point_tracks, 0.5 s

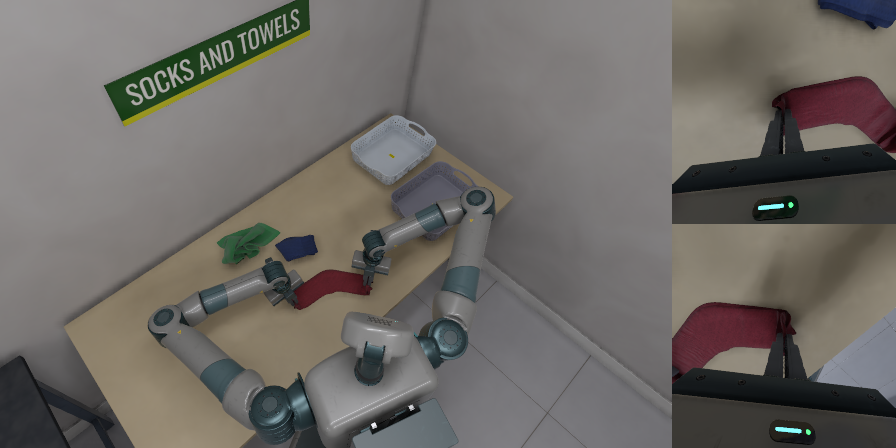R 117 215 1617, -4 58 81, 97 21 -11, 4. L -156 282 1594, 14 48 87, 78 -59 20, 4. Base. Camera 1487, 1 -58 -82
0: (369.8, 264.7, 1.519)
1: (363.3, 280.4, 1.618)
2: (369.6, 281.9, 1.615)
10: (284.5, 288.8, 1.490)
11: (295.0, 298.0, 1.596)
12: (289.7, 302.2, 1.592)
base: (0.000, 0.000, 0.000)

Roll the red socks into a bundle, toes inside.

0: (326.4, 259.3, 1.524)
1: (332.0, 276.1, 1.620)
2: (338.8, 275.7, 1.614)
10: (279.3, 290.0, 1.472)
11: (293.7, 296.1, 1.579)
12: (289.5, 299.8, 1.578)
